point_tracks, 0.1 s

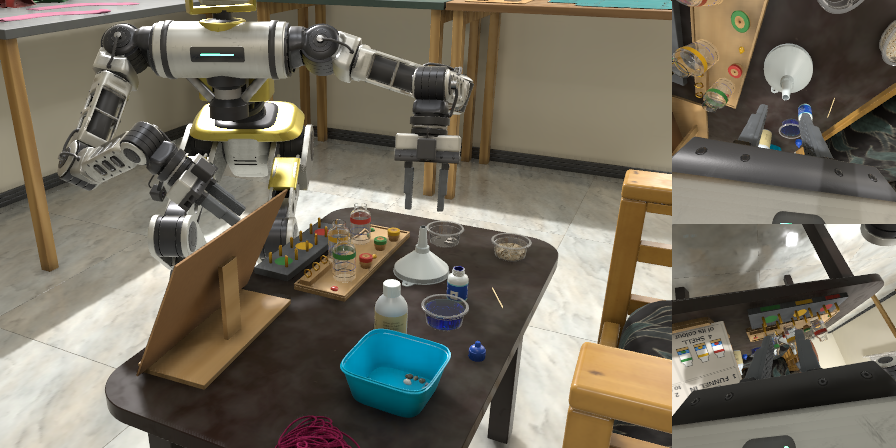R -188 -19 1289, 77 60 23, 14 -51 85, 30. L 157 -36 1224, -5 99 10, 98 7 -19, 45. Base. Camera 586, -1 -92 -39
0: (181.3, 172.8, 1.261)
1: (230.3, 219.5, 1.267)
2: (237.5, 206.0, 1.310)
10: (427.9, 134.4, 1.213)
11: (442.1, 203.9, 1.218)
12: (405.1, 201.5, 1.231)
base: (0.000, 0.000, 0.000)

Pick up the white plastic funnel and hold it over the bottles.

0: (190.0, 173.5, 1.262)
1: (243.0, 215.4, 1.268)
2: (252.3, 196.7, 1.301)
10: (427.8, 134.5, 1.213)
11: (442.0, 203.9, 1.218)
12: (405.1, 201.6, 1.231)
base: (0.000, 0.000, 0.001)
